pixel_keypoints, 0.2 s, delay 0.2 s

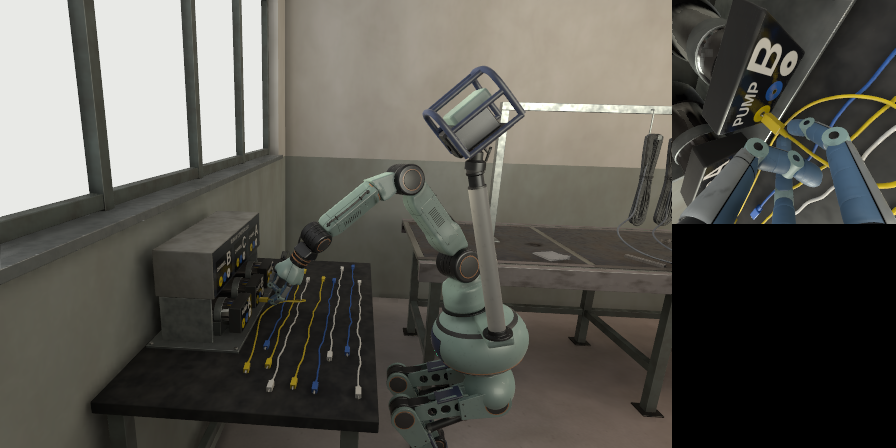R -208 236 1318, -59 78 22, 81 59 8, 21, tips 0 29 103, 12 7 146, -11 6 146. Base. Camera 599, 3 -97 -24

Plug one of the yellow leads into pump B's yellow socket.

R455567500432607501437611499t500500500i484492493m517492494
